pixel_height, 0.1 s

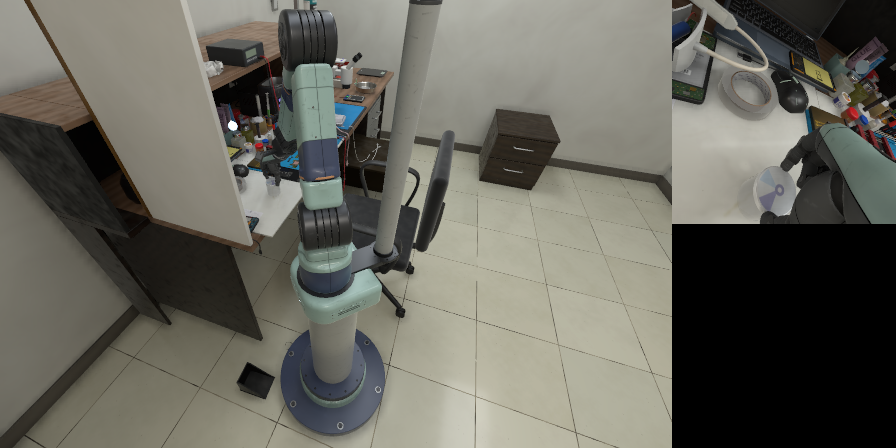R -242 635 931, 0 100 0, -73 0 68, 30, tips 15 16 124, 15 76 125, 6 44 72, -10 40 64, -22 39 58. Camera 698, 0 68 73, 100 0 0

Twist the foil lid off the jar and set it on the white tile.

R271179062500500500483t501521496i502480496m500500497r500500497l501500499
